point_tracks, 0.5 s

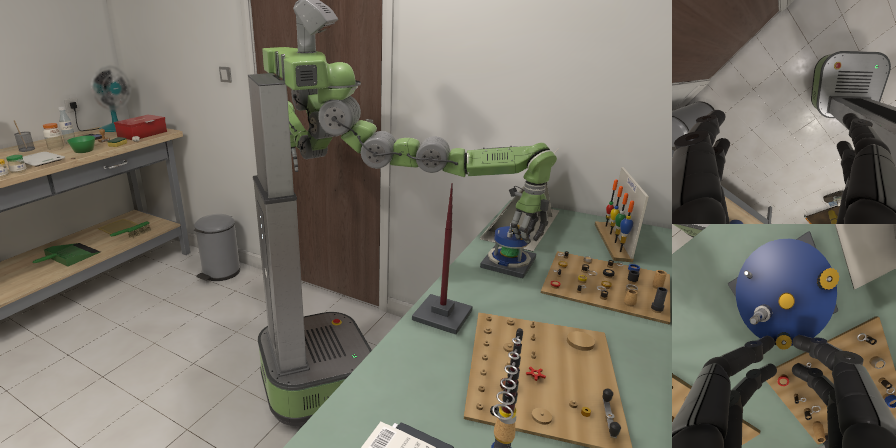R 602 38 1558, 3 91 41, 87 -22 44, 20, tips 18 -18 147, 18 18 147, -18 17 146, -18 -17 146. L -218 -273 2305, 3 91 41, 29 39 -87, 126, tips 18 74 147, 18 -74 147, -18 -74 147, -18 74 147. Base. Camera 820, -3 -91 -41
0: (531.8, 199.5, 1.509)
1: (522.1, 236.5, 1.550)
2: (530.9, 233.5, 1.567)
3: (0.018, -0.018, 0.147)
4: (0.018, 0.018, 0.147)
5: (-0.018, 0.017, 0.146)
6: (-0.018, -0.017, 0.146)
10: (286.4, 139.0, 2.256)
11: (291.5, 168.9, 2.241)
12: (284.9, 160.0, 2.369)
13: (0.018, 0.074, 0.147)
14: (0.018, -0.074, 0.147)
15: (-0.018, -0.074, 0.147)
16: (-0.018, 0.074, 0.147)
base: (0.000, 0.000, 0.000)

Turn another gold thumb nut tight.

0: (532.8, 197.2, 1.524)
1: (530.2, 235.3, 1.555)
2: (525.4, 229.9, 1.591)
5: (-0.018, 0.018, 0.146)
10: (286.3, 139.0, 2.256)
11: (291.5, 168.9, 2.242)
12: (284.8, 160.0, 2.370)
